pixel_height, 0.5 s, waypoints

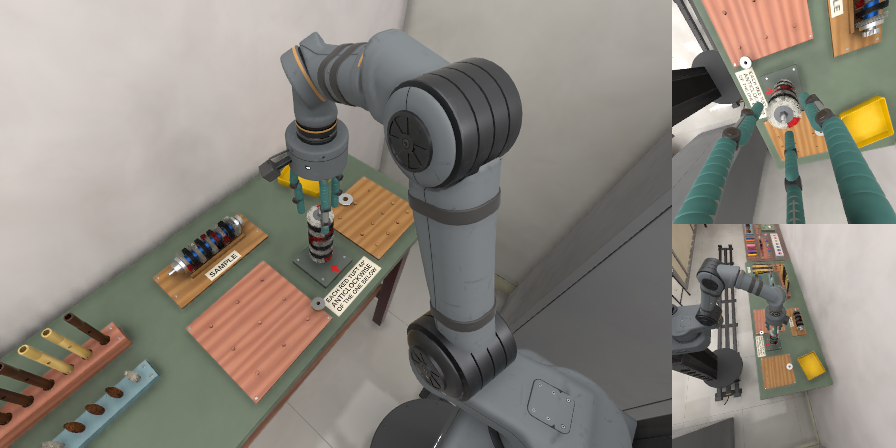R -20 542 437, 1 100 0, -96 1 27, 65. Base. Camera 726, 2 80 60, 100 -2 0

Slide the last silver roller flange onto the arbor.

R327185212500499500500 B500500500
